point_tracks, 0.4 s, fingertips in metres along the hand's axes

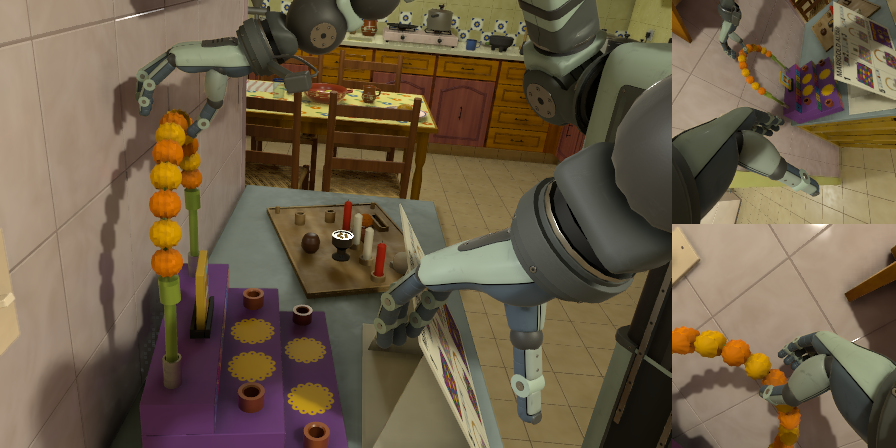R -193 -125 681, -52 78 36, -84 -39 -37, 44, tips 13 11 104, 18 68 105, 4 68 105, -10 69 102. L 84 92 386, -8 90 42, 65 37 -66, 81, tips 13 10 103, 18 -89 104, 3 -89 105, -11 -90 102. Base. Camera 614, 8 -91 -41
0: (215.8, 23.5, 0.638)
1: (195.6, 128.5, 0.693)
2: (143.2, 103.1, 0.669)
3 thumb: (0.013, 0.011, 0.104)
4 index: (0.018, 0.068, 0.105)
5 middle: (0.004, 0.068, 0.105)
6 ring: (-0.010, 0.069, 0.102)
10: (499.1, 194.3, 0.335)
11: (529.3, 406.2, 0.352)
12: (406.9, 325.7, 0.419)
13 thumb: (0.013, 0.010, 0.103)
14 index: (0.018, -0.089, 0.104)
15 middle: (0.003, -0.089, 0.105)
16 ring: (-0.011, -0.090, 0.102)
base: (0.000, 0.000, 0.000)

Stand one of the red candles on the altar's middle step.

0: (219.7, 2.2, 0.635)
1: (199.1, 109.5, 0.689)
2: (147.4, 84.0, 0.665)
3 thumb: (0.013, 0.012, 0.104)
4 index: (0.018, 0.067, 0.105)
10: (498.1, 194.8, 0.335)
11: (528.4, 406.7, 0.352)
12: (406.1, 326.1, 0.419)
